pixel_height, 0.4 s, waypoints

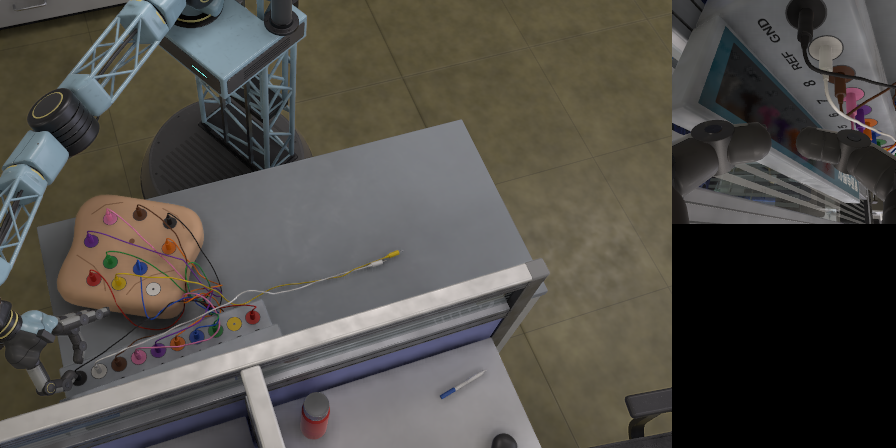R -438 1605 513, 55 82 -18, 20 7 98, 16, tips 0 -21 158, 30 125 157, 0 19 160, -30 125 157. Base. Camera 1811, 5 88 48, 100 -6 0

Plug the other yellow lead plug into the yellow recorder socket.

R135340205514543518499t500500500i500501500m500500500r500500500 B500500500
